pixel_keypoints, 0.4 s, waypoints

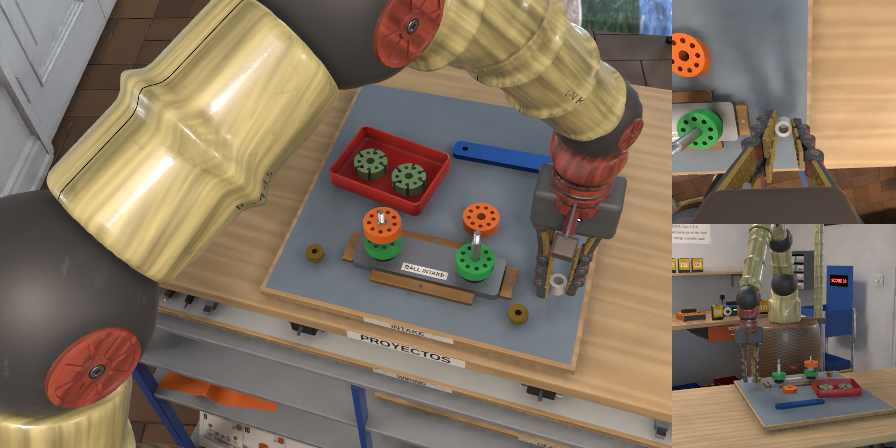R 279 68 950, 10 62 78, 94 20 -28, 20. Camera 868, -9 -62 -78

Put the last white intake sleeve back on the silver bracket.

R681397448658495453686505455
